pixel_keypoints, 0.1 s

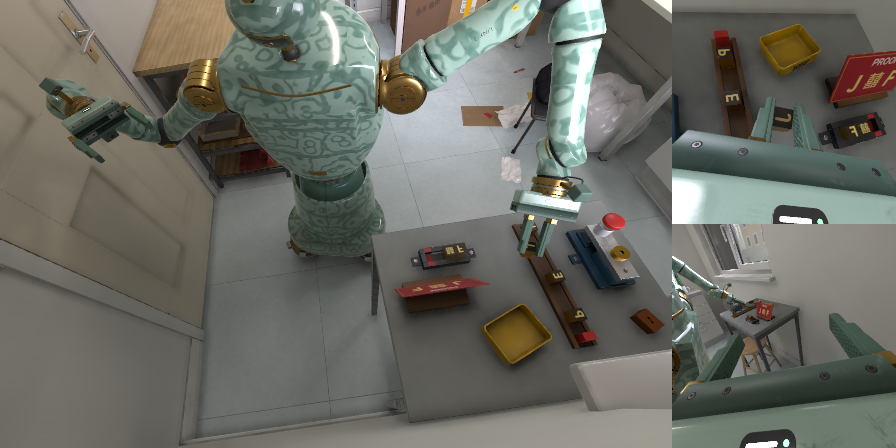R -453 -180 658, 81 51 -30, -59 70 -41, 110. L 420 53 669, -16 96 22, -96 -20 20, 23. Base. Camera 732, -9 -50 -86

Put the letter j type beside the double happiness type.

R256339500 L698458498661528510677539508 B500500500
